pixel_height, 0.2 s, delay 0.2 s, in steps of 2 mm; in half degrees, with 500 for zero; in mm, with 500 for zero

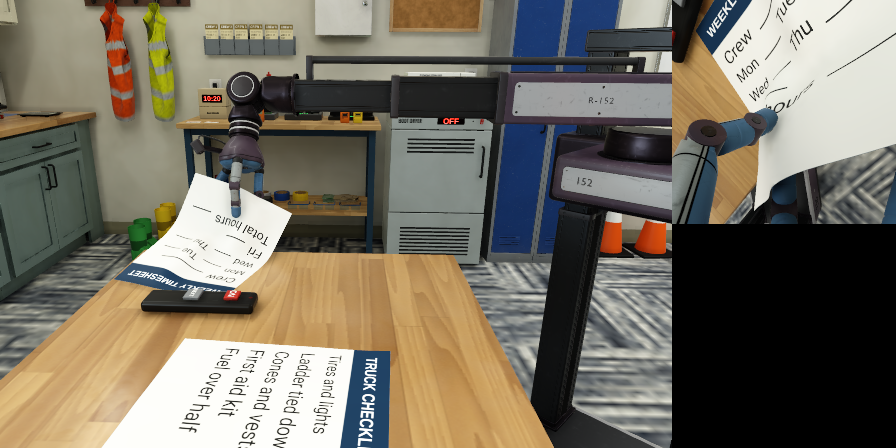R -189 278 922, -3 87 -49, 1 49 87, 56, tips 0 -14 147, 81 47 141, -1 1 141. Camera 1260, 0 31 95, 100 -1 0

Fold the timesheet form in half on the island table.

R237218484499500500499t500501500i500500500m500500500
